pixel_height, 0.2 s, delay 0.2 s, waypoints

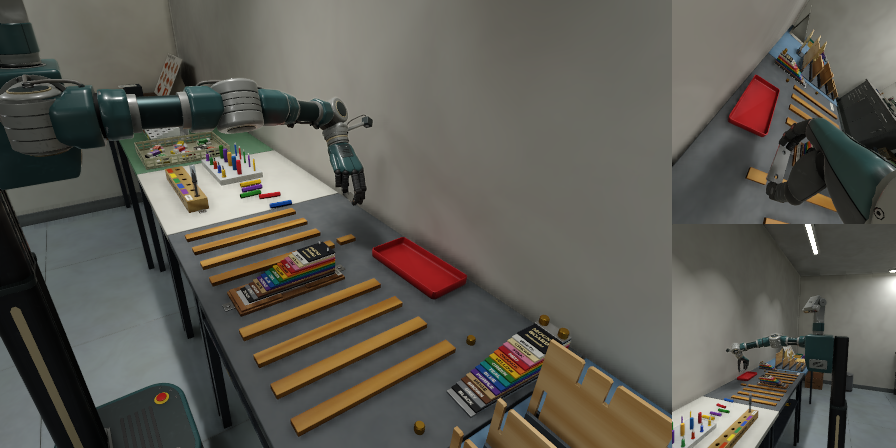R 43 459 1015, 0 100 -1, 40 -1 -92, 56, tips 15 11 125, 24 81 125, 7 81 126, -10 41 62, -21 40 56. Base. Camera 598, 0 47 88, 100 0 0

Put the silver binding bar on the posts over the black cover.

R348197139500500500485t500503500i500499500m500499500r500500500l500501499 B500500500
